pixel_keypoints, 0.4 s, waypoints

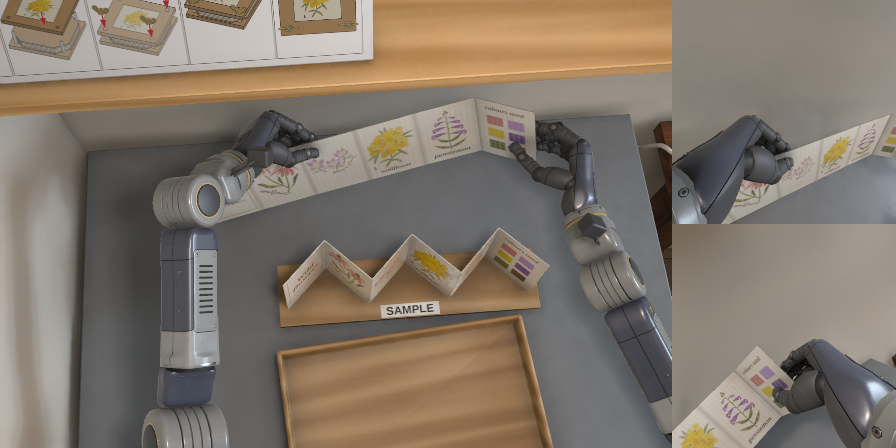R 270 -119 1175, -75 -47 47, 57 -82 8, 14, tips 15 33 124, 21 62 125, 4 61 125, -12 62 121, -28 64 109. L -37 -109 1186, 73 14 67, 13 93 -34, 0, tips 16 -42 123, 21 -53 126, 3 -51 124, -12 -48 121, -28 -50 110. Base. Camera 1229, 0 -35 -94

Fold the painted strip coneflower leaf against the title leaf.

R758420489676396503692358504t500494500i500505500m500506500r500505500l500506500 L412364498476399503474375503t503466481i497525487m502506497r501505498l500500500 B500500500
